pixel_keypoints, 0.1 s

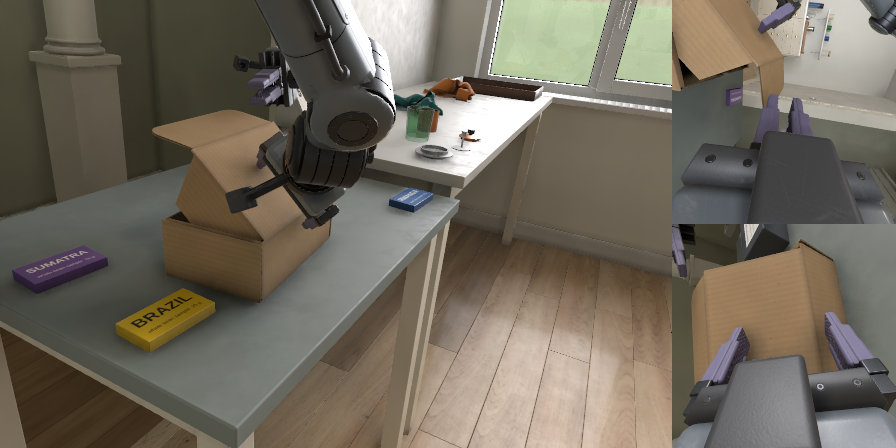R -64 -47 692, -26 12 96, 60 80 6, 94. L -126 -217 817, -23 50 -83, -5 -86 -50, 16. Base. Camera 357, 8 -92 -39

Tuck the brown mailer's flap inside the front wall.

R468420503426401503476498502 L429256462406283467413309466 B500500500
